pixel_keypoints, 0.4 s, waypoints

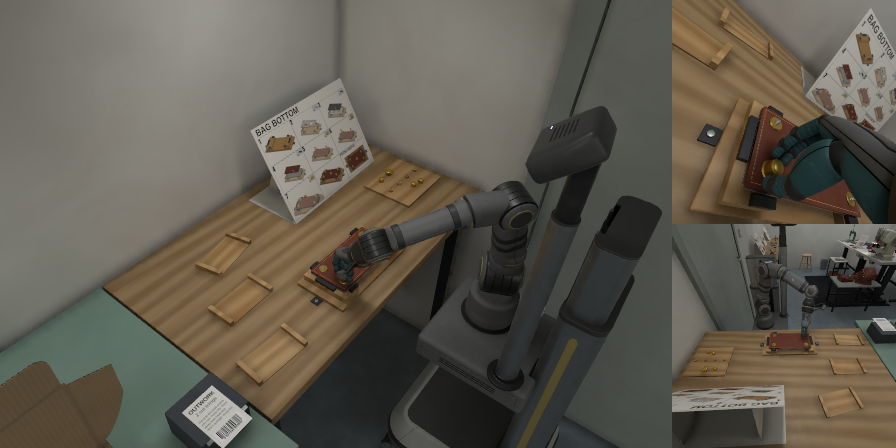R 21 132 1308, -1 76 65, -48 -57 67, 20, tips 12 22 105, 20 55 105, 6 55 105. Base. Camera 1006, 1 -76 -65

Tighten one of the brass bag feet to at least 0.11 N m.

R508524499510583502504571497t500507500i500495500m500495500
